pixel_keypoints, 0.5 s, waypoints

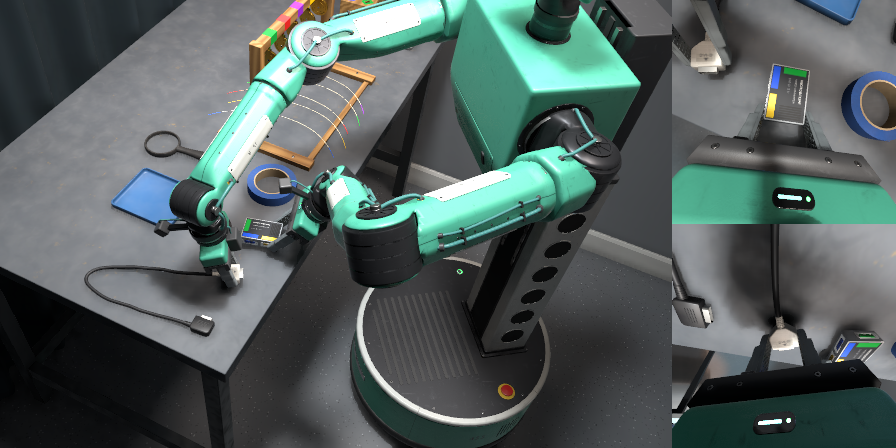R -209 95 1332, 18 63 75, -8 -75 65, 39. L -123 22 1410, -66 42 62, 15 -74 66, 55. Camera 1115, 8 -65 -75

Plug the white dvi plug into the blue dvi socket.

R366498506389563514382536506 L462504478440512488423542495
